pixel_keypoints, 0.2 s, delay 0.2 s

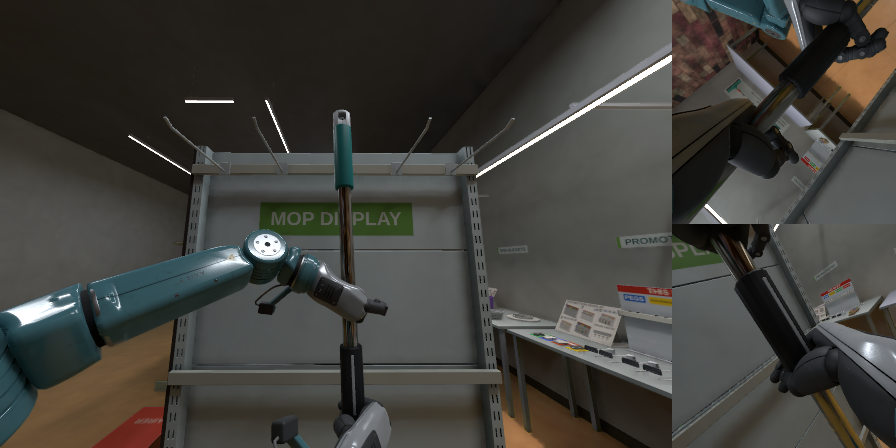R 16 317 386, -30 37 88, 91 -16 38, 0, tips 13 55 117, 20 43 121, 5 38 117. L 66 156 428, 60 33 73, -69 -23 68, 0, tips 11 -50 117, 20 -36 120, 5 -54 124. Base. Head 0 -10. Camera 610, 0 -99 17

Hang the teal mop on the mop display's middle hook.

R538809565503770547513762546t511536470i498477484m500496498 L496615555528618544537625546t511464470i497521484m500517490
